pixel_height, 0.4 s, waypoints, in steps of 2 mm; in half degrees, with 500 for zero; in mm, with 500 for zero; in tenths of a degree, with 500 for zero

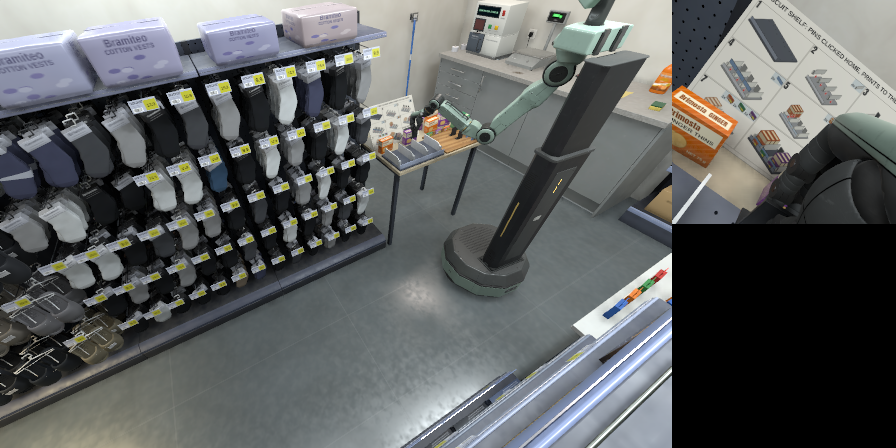R 477 922 1772, -1 100 3, -46 -3 89, 0, tips 19 47 148, 30 63 150, 8 65 149, -14 51 67. Base. Camera 1900, -5 71 70, 100 6 0

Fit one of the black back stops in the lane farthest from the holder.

R398134480501499502500t503524490i497486494m499488494r500500500 B500500500
